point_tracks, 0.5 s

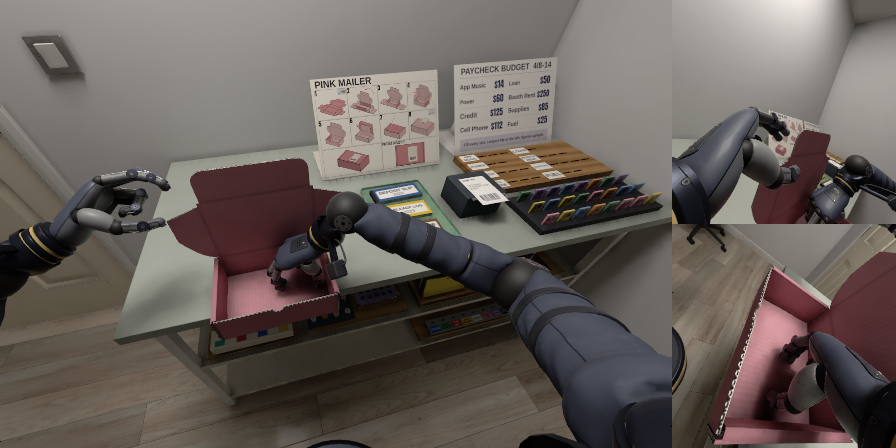R -82 131 599, 1 71 71, -100 1 0, 52, tips 15 13 124, 24 81 124, 6 80 124, -10 40 66, -21 39 60. L -290 -34 444, 95 1 32, 7 97 -23, 48, tips 15 -15 124, 24 -78 126, 6 -78 125, -10 -40 66, -21 -39 60. Base. Head -12 45. Camera 1329, 0 -71 -70
0: (290.2, 247.4, 0.514)
1: (313.8, 282.6, 0.599)
2: (280.8, 283.0, 0.599)
3: (0.015, 0.013, 0.124)
4: (0.024, 0.081, 0.124)
5: (0.006, 0.080, 0.124)
6: (-0.010, 0.040, 0.066)
7: (-0.021, 0.039, 0.060)
10: (63.4, 199.3, 0.407)
11: (154.9, 222.4, 0.437)
12: (158.4, 182.4, 0.452)
13: (0.015, -0.015, 0.124)
14: (0.024, -0.078, 0.126)
15: (0.006, -0.078, 0.125)
16: (-0.010, -0.040, 0.066)
17: (-0.021, -0.039, 0.060)
base: (0.000, 0.000, 0.000)
head: (-0.201, 0.779)

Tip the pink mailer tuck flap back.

0: (290.3, 254.4, 0.529)
1: (317.1, 287.5, 0.611)
2: (283.5, 289.1, 0.614)
4: (0.024, 0.082, 0.126)
5: (0.007, 0.085, 0.127)
6: (-0.010, 0.040, 0.065)
10: (67.8, 198.2, 0.413)
11: (158.4, 207.8, 0.436)
12: (156.2, 170.0, 0.455)
13: (0.015, -0.015, 0.125)
14: (0.024, -0.079, 0.126)
15: (0.006, -0.079, 0.126)
